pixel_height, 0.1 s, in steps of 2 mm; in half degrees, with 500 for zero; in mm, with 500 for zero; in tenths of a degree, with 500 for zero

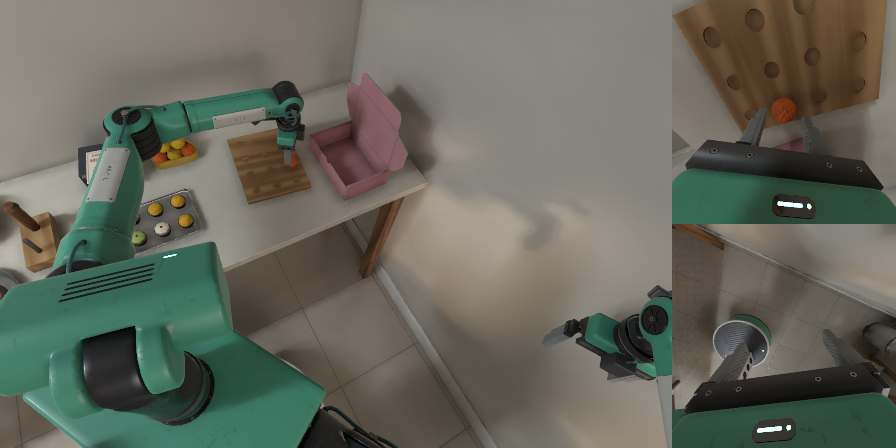R 505 662 134, 0 100 0, 87 0 -50, 110. L -66 879 767, 1 100 1, 9 -1 100, 51. Base. Camera 1785, 7 86 51, 100 -9 0

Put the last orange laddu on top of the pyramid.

R580356561500500500500 L289156443500500500498 B500500500
